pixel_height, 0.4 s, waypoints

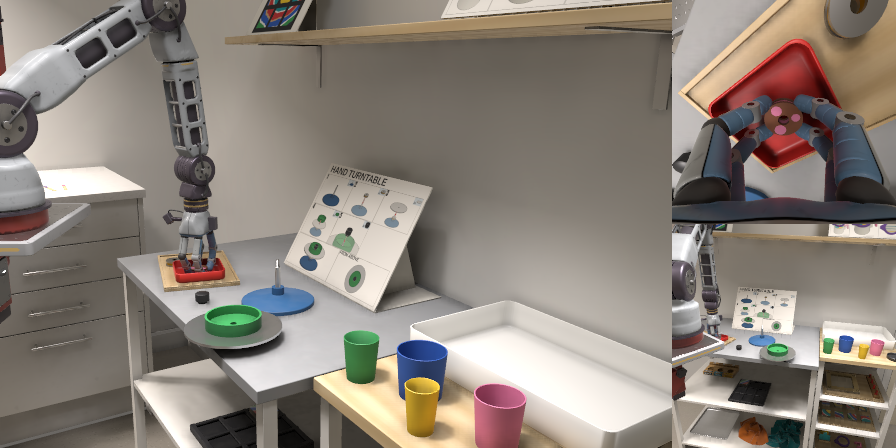R -340 497 1568, 0 100 0, 26 0 97, 23, tips 19 -20 146, 18 19 146, -18 20 146, -18 -20 146. Base. Camera 523, 0 24 97, 100 -1 0

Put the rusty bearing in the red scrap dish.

R198268024500500500503t500499500i500501500m500501500r500499500 B500500500
